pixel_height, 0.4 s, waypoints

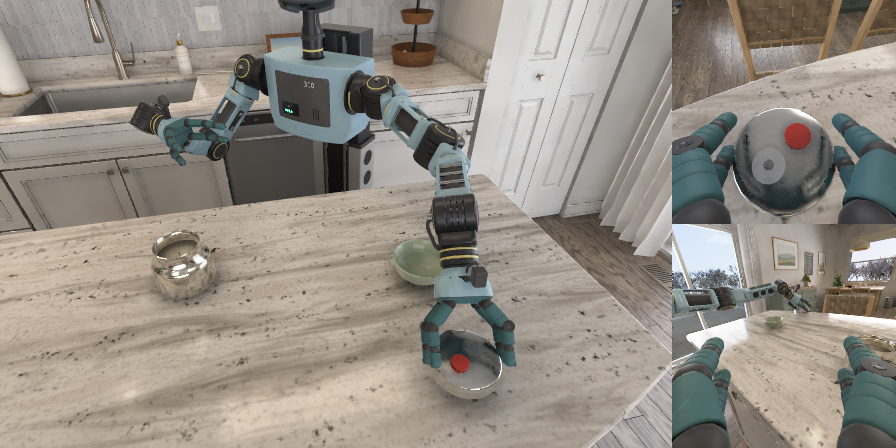R -336 410 883, 81 7 -58, -59 5 -81, 112, tips 19 -66 131, 19 66 131, -19 66 131, -19 -66 131. L 191 519 354, 1 64 -77, -100 1 -1, 92, tips 19 54 131, 19 -53 131, -19 -58 130, -19 58 130. Camera 592, -1 60 80, 100 2 0

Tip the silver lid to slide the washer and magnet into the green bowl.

R200143182500500500500 L467344088500500500501t500500500i500499500m500517502r500483502
